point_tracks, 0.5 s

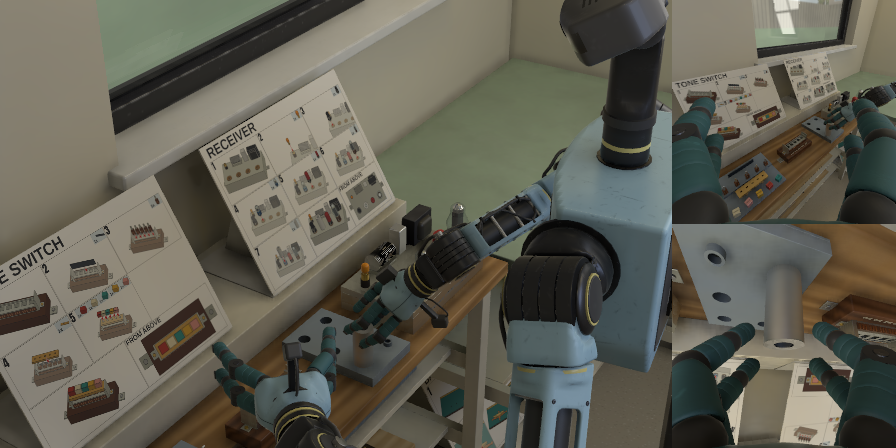R 46 171 1921, -64 55 54, -26 51 -82, 48, tips 18 -32 131, 19 32 131, -19 32 131, -19 -31 131. L -71 157 1332, -23 -44 87, 97 -12 20, 112, tips 19 66 131, 19 -66 131, -19 -66 131, -19 66 131. Base. Camera 1241, -2 -86 -52
0: (409.3, 287.0, 1.857)
1: (366.5, 311.6, 1.949)
2: (357.1, 334.6, 1.893)
3: (0.018, -0.032, 0.131)
4: (0.019, 0.032, 0.131)
5: (-0.019, 0.032, 0.131)
6: (-0.019, -0.031, 0.131)
10: (295.7, 414.3, 1.228)
11: (329.3, 347.6, 1.345)
12: (220.4, 363.2, 1.319)
13: (0.019, 0.066, 0.131)
14: (0.019, -0.066, 0.131)
15: (-0.019, -0.066, 0.131)
16: (-0.019, 0.066, 0.131)
base: (0.000, 0.000, 0.000)

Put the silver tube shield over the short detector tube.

0: (403.5, 291.7, 1.865)
1: (358.9, 321.2, 1.944)
2: (353.8, 333.6, 1.914)
3: (0.018, -0.018, 0.131)
4: (0.019, 0.018, 0.131)
5: (-0.019, 0.016, 0.131)
6: (-0.019, -0.015, 0.131)
10: (295.8, 414.3, 1.228)
11: (329.5, 347.6, 1.345)
12: (220.6, 363.1, 1.319)
